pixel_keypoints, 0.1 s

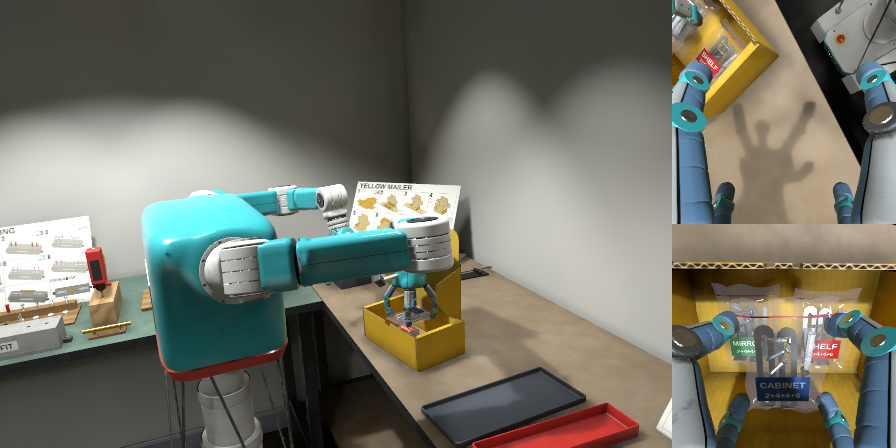R 184 218 1286, 8 97 25, 25 -26 93, 85, tips 0 -50 123, 48 0 123, 0 48 123, -50 0 123. L 41 136 1418, 25 97 -4, -85 19 -49, 126, tips 0 73 123, 73 0 123, 0 -73 123, -73 0 123. Base. Camera 1461, -8 -96 -26

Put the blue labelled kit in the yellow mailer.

R572583508572664514577639502t500528496i457499486m497457486r545499486 L503510500t500500500i500500500m500500500r500500500
